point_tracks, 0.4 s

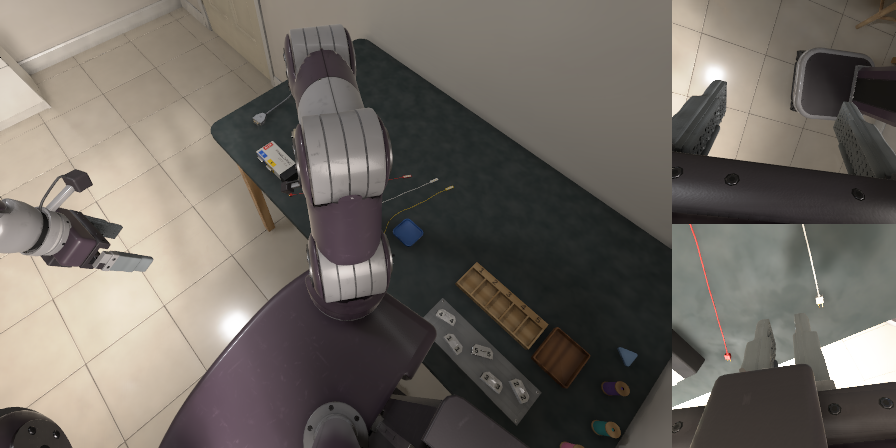R -32 -54 909, -1 34 94, 34 88 -32, 20. L -381 41 598, 28 21 94, 76 55 -35, 94. Camera 867, 0 -45 -90
0: (322.3, 183.6, 0.796)
1: (321.0, 197.2, 0.915)
2: (325.7, 209.6, 0.902)
10: (55.1, 233.5, 0.486)
11: (143.3, 264.2, 0.578)
12: (109.8, 228.4, 0.618)

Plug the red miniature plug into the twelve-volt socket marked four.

0: (293.6, 168.1, 0.852)
1: (296.2, 185.3, 0.969)
2: (299.7, 196.6, 0.954)
10: (55.1, 233.7, 0.486)
11: (143.3, 264.2, 0.578)
12: (109.8, 228.4, 0.618)
